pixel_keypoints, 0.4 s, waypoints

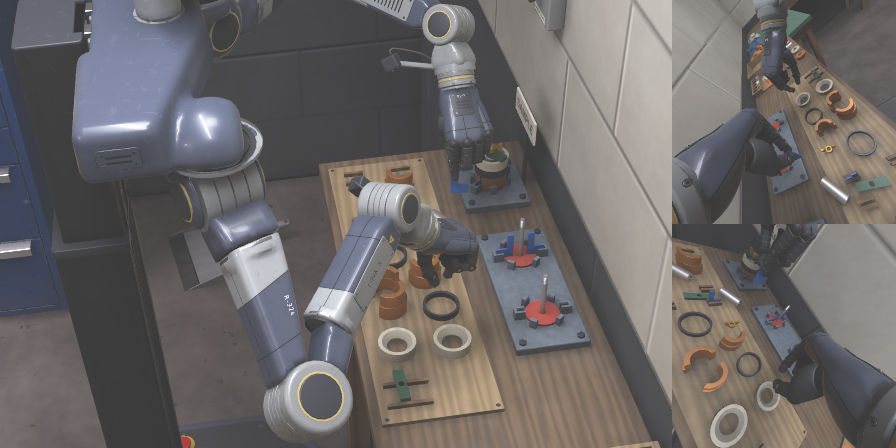R 162 79 1723, 5 76 65, 79 -43 45, 4, tips 15 33 124, 16 60 125, 7 44 74, -10 41 66, -22 39 60. L 196 -87 1841, 5 78 62, -16 -61 78, 0, tips 15 -37 125, 17 -51 125, 6 -44 67, -10 -41 60, -21 -40 54. Base. Camera 1299, -5 -76 -64

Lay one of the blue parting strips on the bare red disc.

R606487500597582499612570501t500500500i500500500m500500500r500500500l500500499 L685381451680473452684483451t501493498i500502499m500500500r500500500l500500500 B500500500
